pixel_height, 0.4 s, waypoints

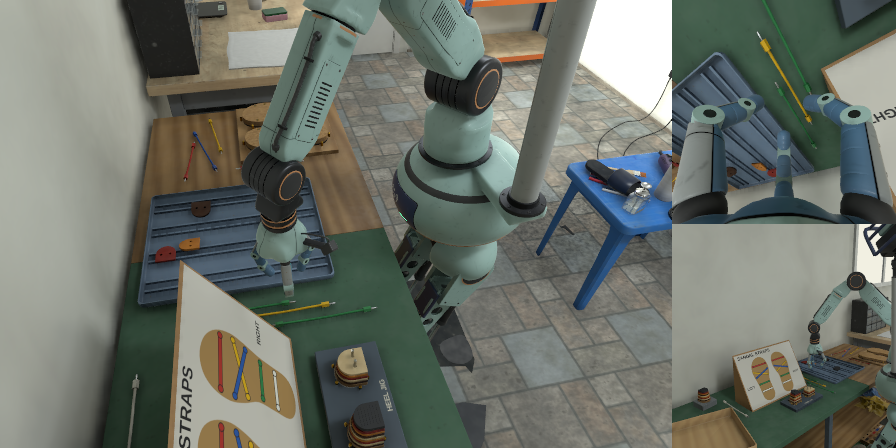R -93 681 575, 0 100 5, -76 4 -65, 52, tips 0 -34 147, 29 17 147, -29 17 147. Base. Camera 797, 0 69 73, 100 0 0

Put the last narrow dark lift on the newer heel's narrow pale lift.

R244232115507455499501t500500500i500500500m500500500 B500500500
